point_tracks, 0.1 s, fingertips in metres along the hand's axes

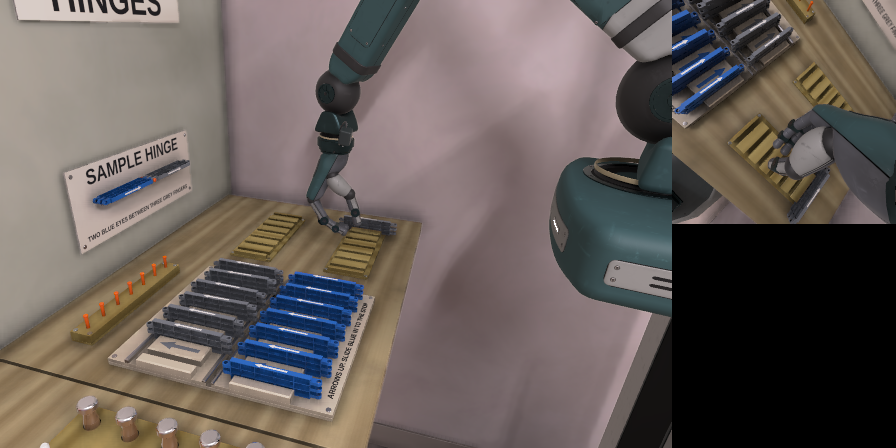R 24 -1 833, 56 80 23, -81 45 38, 14, tips 16 32 125, 24 61 126, 7 61 125. Base. Camera 414, 4 -91 -41
0: (311.1, 169.0, 0.805)
1: (355.3, 218.1, 0.826)
2: (340.2, 226.4, 0.839)
3 thumb: (0.016, 0.032, 0.125)
4 index: (0.024, 0.061, 0.126)
5 middle: (0.007, 0.061, 0.125)
base: (0.000, 0.000, 0.000)

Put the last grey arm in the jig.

0: (314.9, 169.1, 0.806)
1: (358.5, 211.9, 0.854)
2: (344.0, 222.0, 0.858)
3 thumb: (0.015, 0.032, 0.125)
